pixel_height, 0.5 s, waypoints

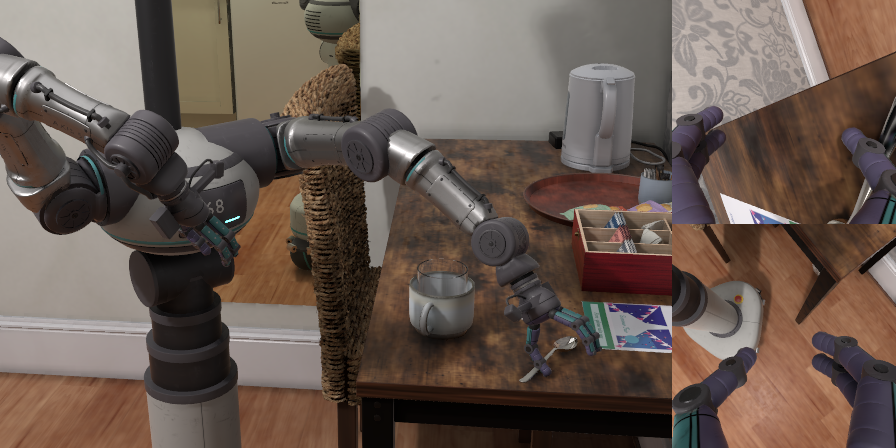R -152 411 1007, 37 86 34, 74 -6 -67, 32, tips 0 -22 97, 8 22 96, -8 22 97. L 284 564 1004, 45 75 -49, -57 66 48, 68, tips 0 40 94, 8 -40 95, -8 -39 95. Camera 600, -1 35 94, 100 2 0

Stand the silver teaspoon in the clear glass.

R215250190500500500501m500500500 L540354028521512505500t500501500i500500500m500500500
